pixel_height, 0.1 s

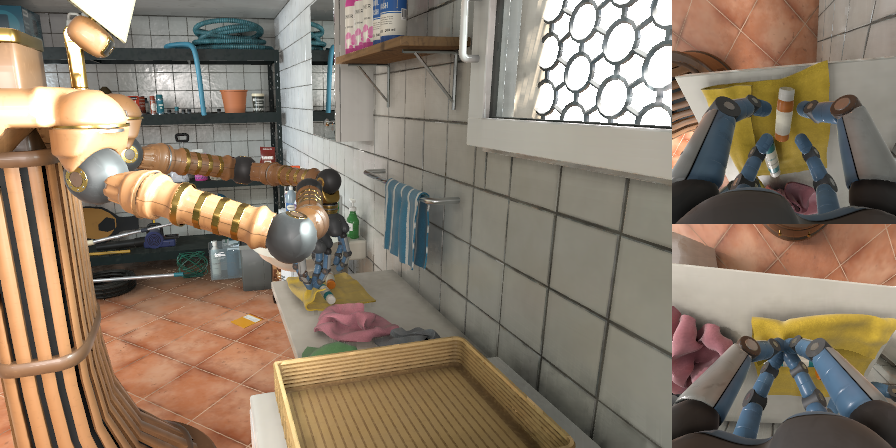R -82 543 1380, 0 100 0, 43 0 90, 2, tips 0 -11 179, 9 0 178, -1 11 178, -13 3 180. L -28 539 1544, -1 100 1, 58 0 82, 57, tips 0 39 179, 38 0 179, 0 -38 179, -39 0 179. Base. Camera 611, 0 25 97, 100 1 0

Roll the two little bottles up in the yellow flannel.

R310282068500500500498t500515491i478499486m501479487r524497485 L328265064500505500501t500499500i500500500m500500501r500500500
